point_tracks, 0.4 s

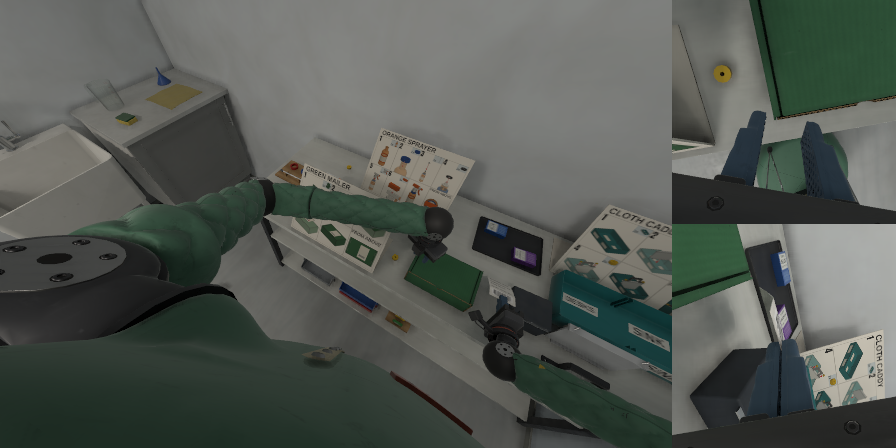R 516 237 743, 49 -48 73, 15 -77 -61, 0. L 288 106 807, 12 51 85, 55 68 -49, 30. Base. Camera 895, -1 -58 -81
0: (501.8, 330.6, 0.655)
1: (499.4, 301.3, 0.749)
2: (503.2, 297.6, 0.736)
10: (427.5, 237.9, 0.705)
11: (425.7, 259.9, 0.795)
12: (414.9, 248.9, 0.819)
base: (0.000, 0.000, 0.000)

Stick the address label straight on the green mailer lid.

0: (469.1, 310.8, 0.692)
1: (471.9, 285.1, 0.783)
2: (475.1, 281.4, 0.770)
10: (427.6, 237.9, 0.705)
11: (425.7, 259.9, 0.795)
12: (415.0, 248.9, 0.820)
